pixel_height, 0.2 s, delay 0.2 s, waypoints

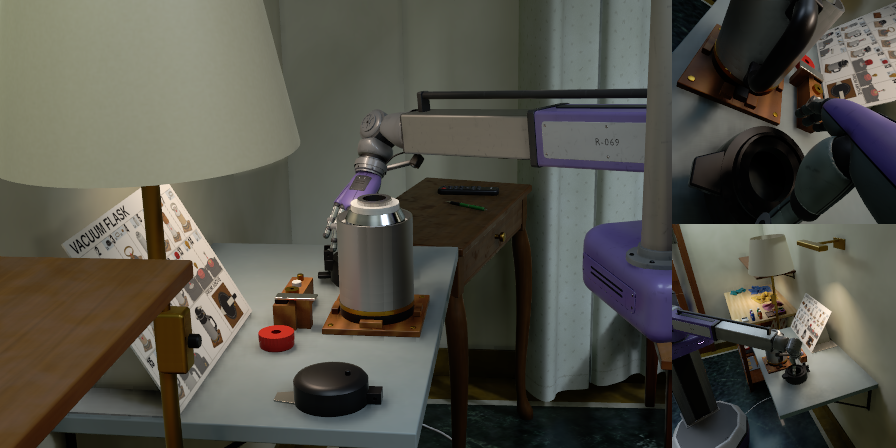R 33 616 1950, 1 100 2, -50 3 -86, 93, tips 15 -30 110, 21 123 106, 4 124 110, -12 125 107, -30 118 84. Base. Camera 694, -1 28 96, 100 4 0

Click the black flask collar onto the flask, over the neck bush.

R364244074501501500500t500499500i500500500m500501499l500500500 B500500501
